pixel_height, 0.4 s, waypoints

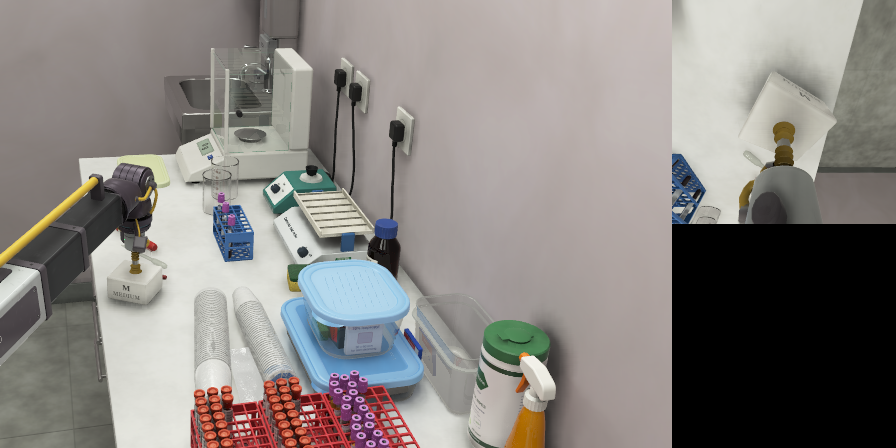R -341 860 1538, 0 100 0, -85 0 -53, 0. Camera 913, 3 43 90, 100 -7 0

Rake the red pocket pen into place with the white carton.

R135271051500500500500
